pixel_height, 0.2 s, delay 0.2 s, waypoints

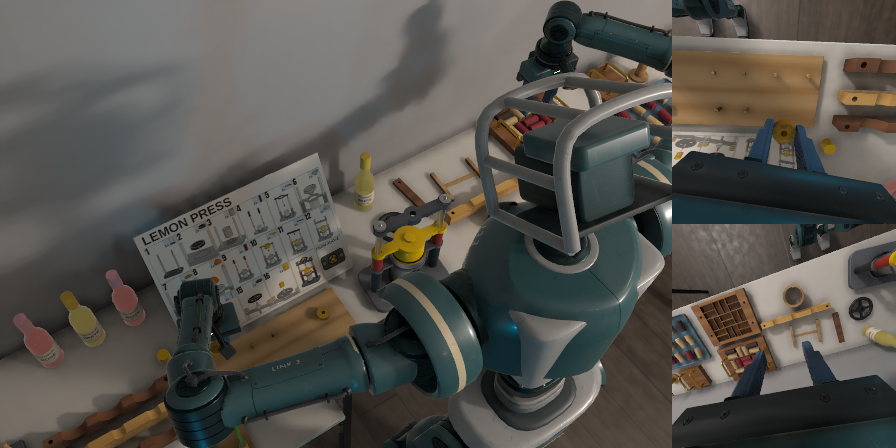R 417 990 1023, 0 100 0, -89 0 -46, 50. L -255 1228 575, -1 100 0, -94 0 -35, 28. Base. Camera 1321, -1 81 58, 100 1 0

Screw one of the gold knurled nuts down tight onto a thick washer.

R535103332500500500501 L247315161500501499489 B501500500
